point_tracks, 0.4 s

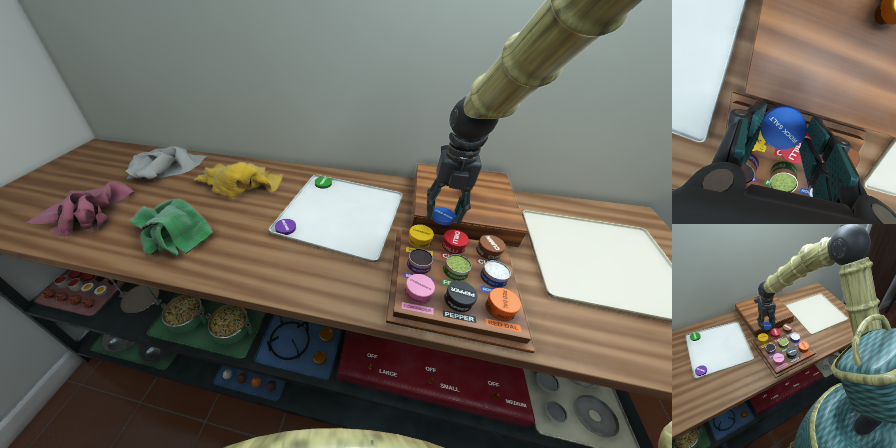R 268 -35 732, 0 75 66, 97 15 -17, 56. Base. Head 1 41. Camera 1382, 0 -75 -66
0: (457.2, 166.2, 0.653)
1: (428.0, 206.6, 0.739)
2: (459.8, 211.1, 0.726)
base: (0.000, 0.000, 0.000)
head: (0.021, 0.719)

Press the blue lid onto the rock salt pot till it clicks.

0: (494.5, 188.5, 0.592)
1: (460.4, 230.3, 0.676)
2: (491.3, 234.9, 0.665)
